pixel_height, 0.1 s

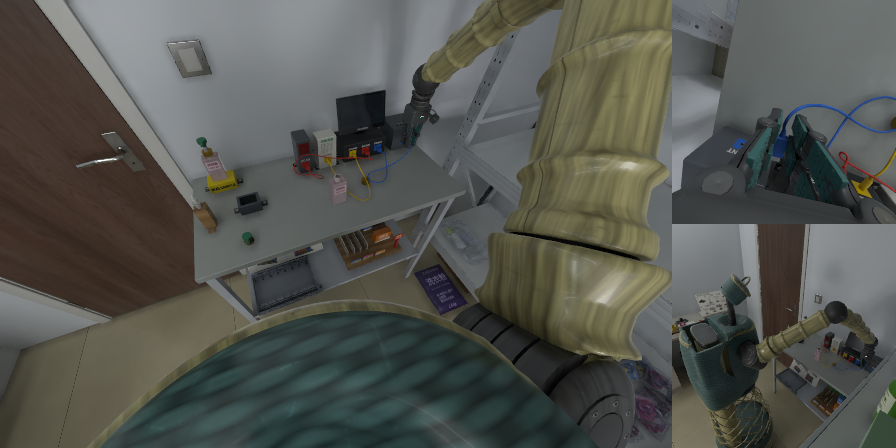R 293 508 827, 1 100 9, -89 5 -46, 16. Base. Head -20 52. Camera 614, 0 79 62, 100 0 0

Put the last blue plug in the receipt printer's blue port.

R413143075492508501484 B500500500 E500500
